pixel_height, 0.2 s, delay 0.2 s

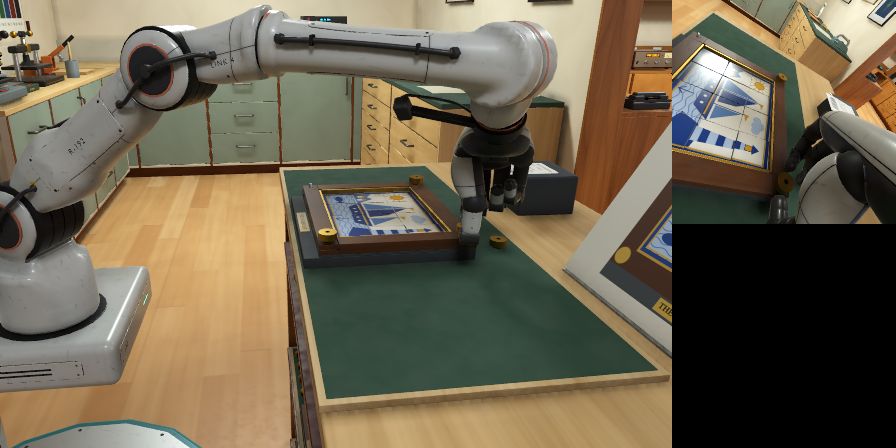R 197 303 750, 1 100 0, 22 -1 97, 21, tips 24 37 155, 24 97 157, 9 62 105, -14 58 94, -31 56 84. Base. Camera 346, 0 36 93, 100 -1 0

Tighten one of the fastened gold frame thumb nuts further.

R466234044500500500492t500505500i500495500m500500500l500500500
